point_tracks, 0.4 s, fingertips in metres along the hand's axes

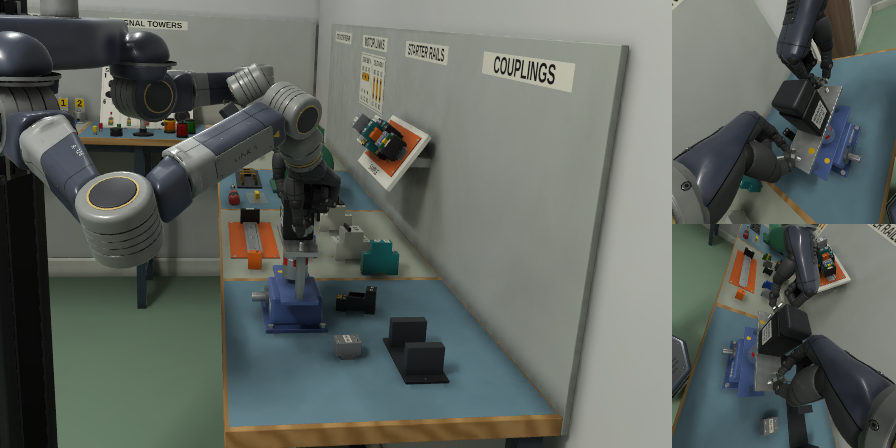R -55 5 1210, -4 96 27, 29 -25 92, 3, tips 15 34 124, 16 59 125, 6 45 63, -10 43 56, -22 42 51. L -80 -40 1358, -4 97 25, -87 -15 46, 3, tips 15 -33 124, 16 -58 125, 7 -45 62, -10 -43 56, -22 -42 51. Base. Camera 529, 5 -96 -27
0: (304.6, 155.1, 1.177)
1: (300.0, 227.8, 1.200)
2: (304.5, 224.3, 1.221)
3 thumb: (0.015, 0.034, 0.124)
4 index: (0.016, 0.059, 0.125)
5 middle: (0.006, 0.045, 0.063)
6 ring: (-0.010, 0.043, 0.056)
7 little: (-0.022, 0.042, 0.051)
10: (293.9, 137.6, 1.328)
11: (287.3, 200.7, 1.363)
12: (297.7, 202.4, 1.352)
13 thumb: (0.015, -0.033, 0.124)
14 index: (0.016, -0.058, 0.125)
15 middle: (0.007, -0.045, 0.062)
16 ring: (-0.010, -0.043, 0.056)
17 little: (-0.022, -0.042, 0.051)
base: (0.000, 0.000, 0.000)

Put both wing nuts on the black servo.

0: (303.3, 166.8, 1.182)
1: (299.0, 238.8, 1.205)
2: (303.0, 235.6, 1.224)
3 thumb: (0.017, 0.048, 0.120)
4 index: (0.019, 0.045, 0.120)
7 little: (-0.021, 0.041, 0.051)
10: (291.7, 141.8, 1.332)
11: (287.0, 205.3, 1.363)
12: (296.1, 206.5, 1.354)
13 thumb: (0.016, -0.048, 0.120)
14 index: (0.018, -0.044, 0.120)
16 ring: (-0.010, -0.042, 0.056)
17 little: (-0.021, -0.042, 0.051)
